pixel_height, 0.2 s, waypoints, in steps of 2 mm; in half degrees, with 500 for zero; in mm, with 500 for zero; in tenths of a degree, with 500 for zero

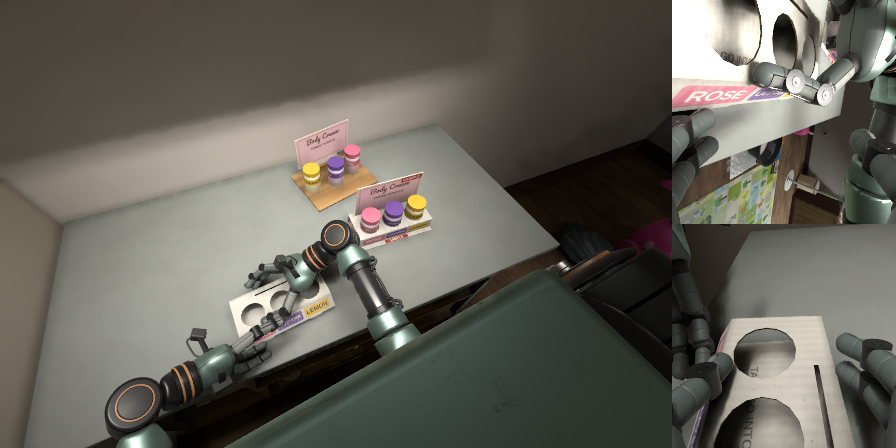R -172 630 241, -78 47 -41, -45 3 89, 77, tips 0 -48 145, 12 46 147, -12 47 146. L -135 613 156, 69 47 55, 40 -88 25, 100, tips 0 59 145, 12 -58 146, -12 -58 147. Base. Camera 1464, 0 81 59, 100 0 0

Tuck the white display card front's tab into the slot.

R259300417500500500501t500499499i500500500m500499500 L268334424500500500501t500500500i500500500m500500500 B500500500
